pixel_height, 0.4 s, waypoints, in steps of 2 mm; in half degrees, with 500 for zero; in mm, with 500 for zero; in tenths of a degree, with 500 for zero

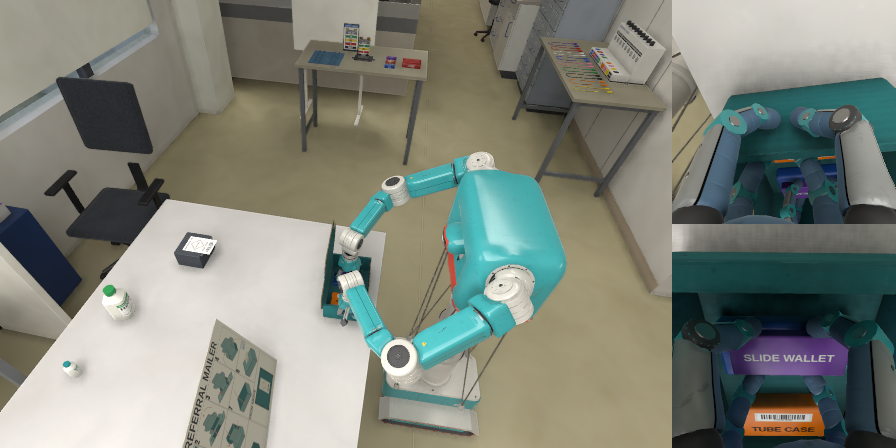R 76 1183 884, -1 100 1, 62 1 -79, 52, tips 0 -32 123, 32 0 122, 0 34 122, -33 0 122. L 79 1159 713, 5 99 15, -87 12 -48, 15, tips 0 16 122, 13 0 122, 0 -12 122, -9 0 122. Base. Camera 2097, 2 71 70, 100 -2 0

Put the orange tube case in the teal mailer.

R347276455500500500513t500492500i507500500m500507500r493500500 L350310469501501500485t501488494i479503487m504520487r519503487
